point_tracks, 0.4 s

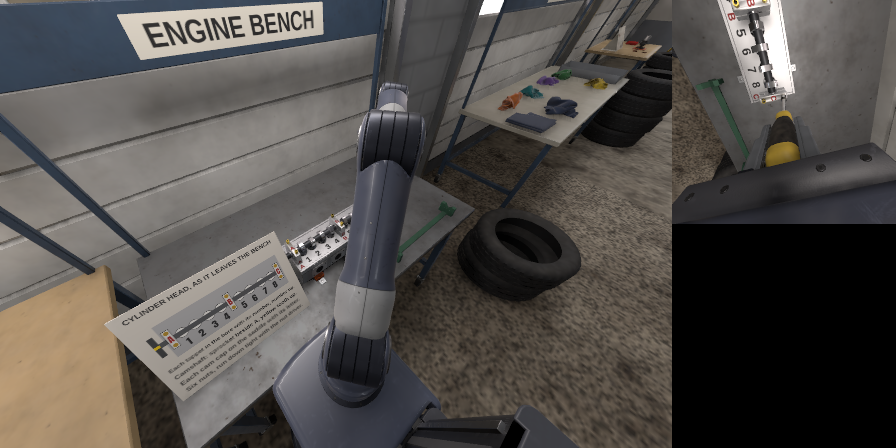R 146 -221 792, -3 54 84, -71 -61 36, 29. Base. Head -40 48. Camera 778, 0 -67 -74
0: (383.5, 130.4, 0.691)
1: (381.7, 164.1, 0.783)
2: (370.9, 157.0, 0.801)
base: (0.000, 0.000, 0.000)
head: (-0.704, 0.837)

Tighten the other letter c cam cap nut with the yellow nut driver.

0: (383.1, 130.3, 0.694)
1: (378.0, 161.8, 0.791)
2: (373.8, 158.8, 0.799)
head: (-0.701, 0.837)
